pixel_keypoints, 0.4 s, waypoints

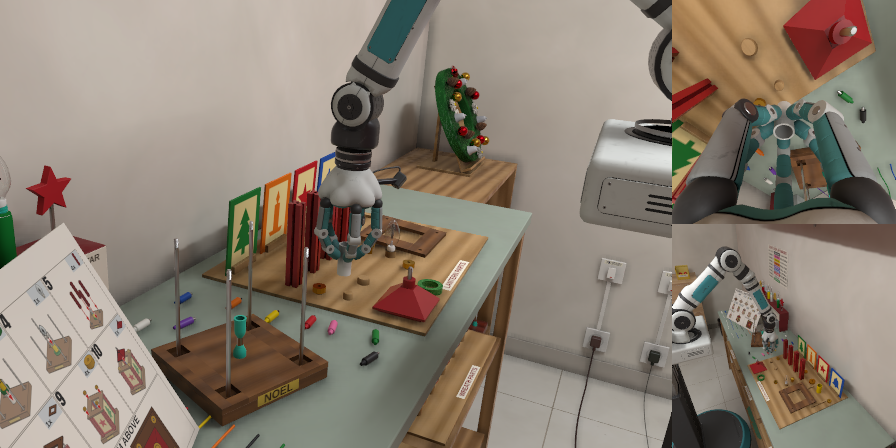R 17 45 1108, -7 94 34, -41 28 -87, 20, tips 0 -19 146, 17 -6 146, 11 14 146, -11 14 146, -17 -6 146. Base. Camera 526, 6 -94 -34

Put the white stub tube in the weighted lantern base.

R484400405484507404477514414t500506497i492503496m495493496r505494496l508503496 B500500500
